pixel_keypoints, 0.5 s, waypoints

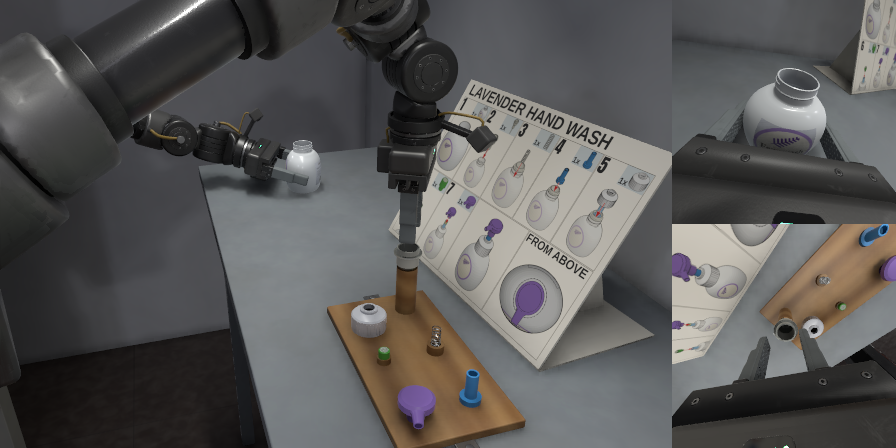R 99 2 806, 1 90 44, -25 43 -87, 42. L -63 -113 1284, 96 28 0, -13 43 -89, 93. Base. Camera 500, -1 -90 -44

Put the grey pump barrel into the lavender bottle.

R577372500 L415388491465424495473399488 B500500500
